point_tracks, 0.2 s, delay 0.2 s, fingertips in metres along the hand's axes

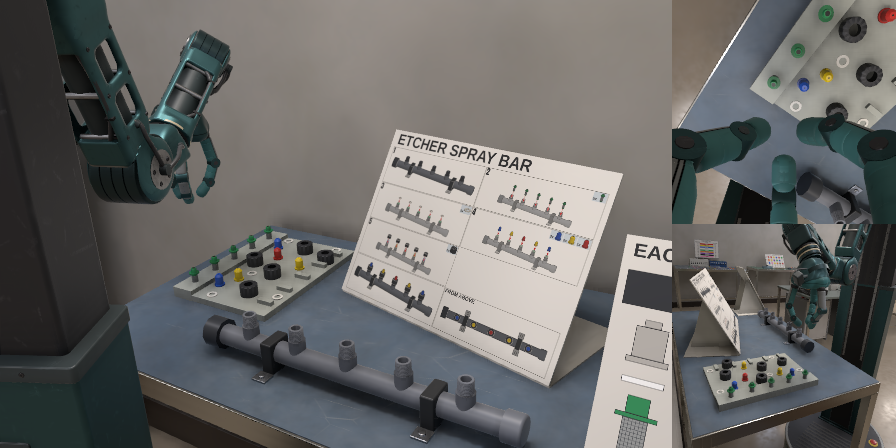R -254 -57 1174, 6 93 37, 90 11 -42, 23, tips 0 -20 152, 17 10 152, -17 10 152. Base. Camera 556, -6 -93 -37
0: (178.7, 122.8, 1.130)
1: (179.1, 189.4, 1.183)
2: (199.0, 191.5, 1.165)
3 thumb: (0.000, -0.020, 0.152)
4 index: (0.017, 0.010, 0.152)
5 middle: (-0.017, 0.010, 0.152)
base: (0.000, 0.000, 0.000)

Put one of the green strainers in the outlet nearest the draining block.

0: (179.1, 127.2, 1.131)
1: (179.5, 193.5, 1.185)
2: (199.5, 195.7, 1.167)
5 middle: (-0.018, 0.010, 0.152)
